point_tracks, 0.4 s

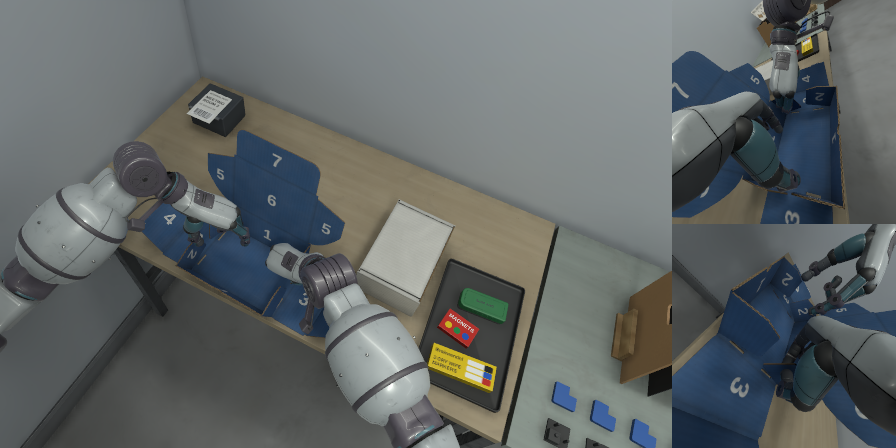R -91 103 1046, 14 16 98, -86 -47 20, 0, tips 23 45 132, 28 64 135, 9 57 77. L -257 37 992, -6 53 84, -100 -1 -7, 53, tips 21 -8 153, 21 -108 155, 8 -54 93. Base. Camera 987, 8 -54 -84
0: (283.4, 262.9, 0.929)
1: (299.9, 268.7, 1.044)
2: (292.8, 264.6, 1.048)
3: (0.023, 0.045, 0.132)
4: (0.028, 0.064, 0.135)
5: (0.009, 0.057, 0.077)
10: (211.4, 209.4, 0.891)
11: (204.0, 239.2, 0.990)
12: (237.0, 239.4, 0.995)
13: (0.021, -0.008, 0.153)
14: (0.021, -0.108, 0.155)
15: (0.008, -0.054, 0.093)
base: (0.000, 0.000, 0.000)

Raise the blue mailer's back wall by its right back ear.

0: (285.5, 264.8, 0.944)
1: (301.4, 271.2, 1.059)
2: (294.4, 267.1, 1.063)
3: (0.027, 0.064, 0.123)
4: (0.032, 0.047, 0.123)
5: (0.009, 0.056, 0.079)
10: (181.0, 185.1, 0.897)
11: (182.2, 215.4, 1.002)
12: (211.2, 223.8, 0.988)
13: (0.021, -0.007, 0.153)
14: (0.021, -0.109, 0.155)
